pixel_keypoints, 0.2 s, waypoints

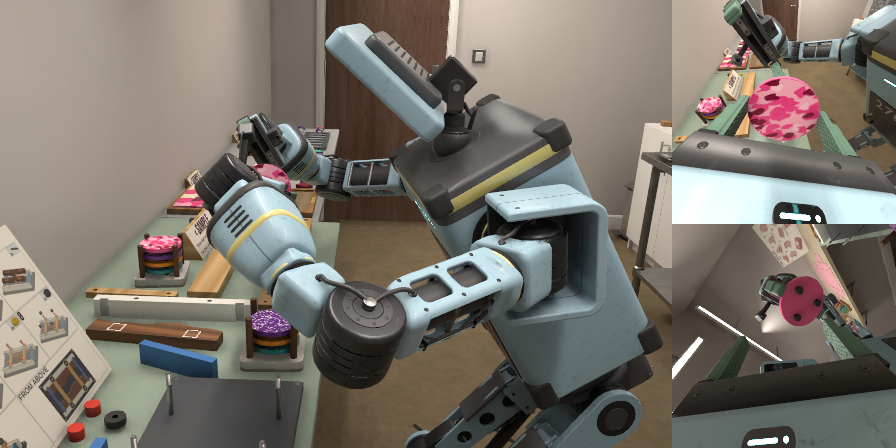R -143 -129 1210, 9 33 -94, 48 81 33, 104. L -125 -61 1127, 14 -3 99, 94 30 -13, 91. Base. Camera 604, 2 -95 -32

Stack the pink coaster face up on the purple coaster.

R424376507 L407444503454475498405443505 B500500500
